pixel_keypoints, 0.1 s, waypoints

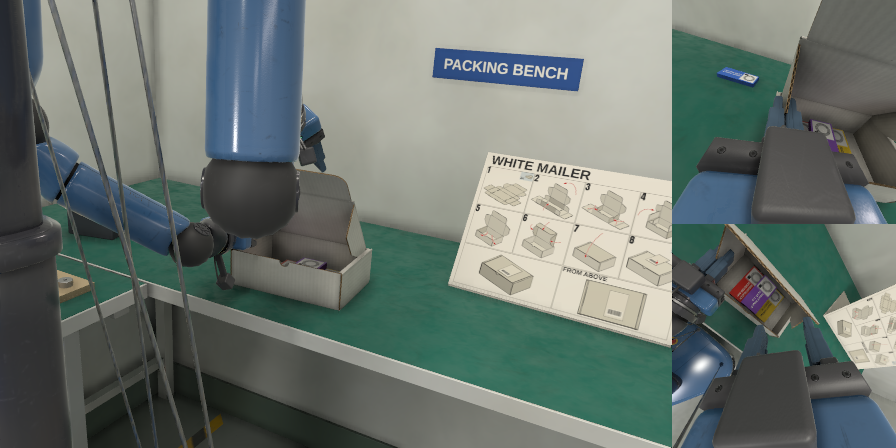R -55 -89 1052, 18 55 82, 80 -57 20, 52. L -168 1 1226, 34 -15 93, 94 12 -32, 6. Base. Camera 502, 6 -95 -31

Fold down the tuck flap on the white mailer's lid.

R451324524454417515481378524 L386513500421500501412499500 B500500500
